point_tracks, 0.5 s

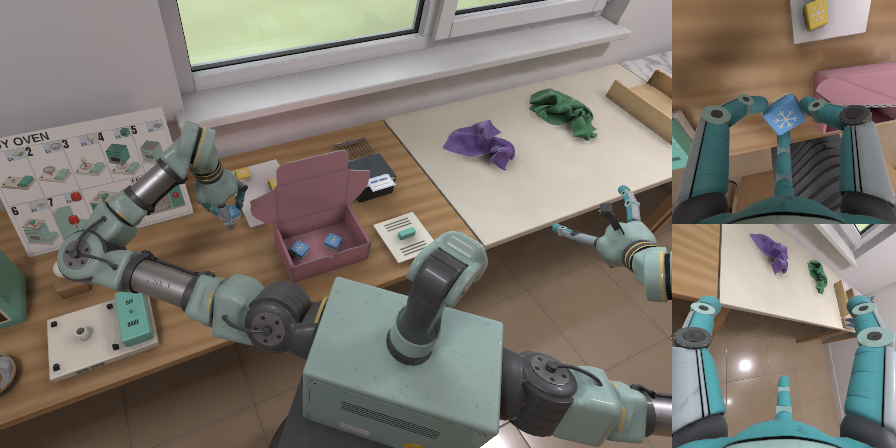R 548 3 907, 10 -34 93, 99 -8 -14, 142, tips 0 -82 147, 71 41 147, -71 41 147. L -253 -27 1037, 6 52 85, 67 -66 35, 42, tips 0 29 146, 25 -14 146, -25 -15 146. Base. Camera 975, 6 -63 -77
0: (629.2, 247.0, 0.795)
1: (557.6, 227.6, 0.919)
2: (641.2, 221.2, 0.896)
3: (0.000, -0.082, 0.147)
4: (0.071, 0.041, 0.147)
5: (-0.071, 0.041, 0.147)
10: (213.0, 181.3, 0.935)
11: (237.9, 203.4, 1.048)
12: (218.2, 220.3, 1.026)
13: (0.000, 0.029, 0.146)
14: (0.025, -0.014, 0.146)
15: (-0.025, -0.015, 0.146)
base: (0.000, 0.000, 0.000)

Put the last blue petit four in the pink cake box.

0: (629.3, 247.1, 0.795)
1: (557.6, 227.6, 0.919)
2: (641.3, 221.2, 0.896)
10: (243.8, 201.9, 0.928)
11: (267.7, 229.8, 1.028)
12: (248.7, 237.3, 1.021)
13: (0.000, 0.025, 0.145)
14: (0.020, -0.012, 0.144)
15: (-0.020, -0.013, 0.144)
